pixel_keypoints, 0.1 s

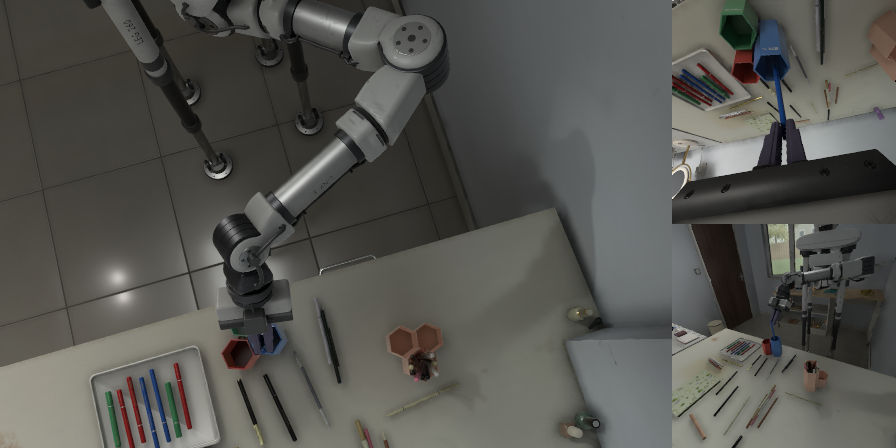R -119 195 1020, 6 75 66, 99 -13 6, 8. Camera 1258, -1 -19 -98

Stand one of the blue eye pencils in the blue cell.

R420604542424678539435675539
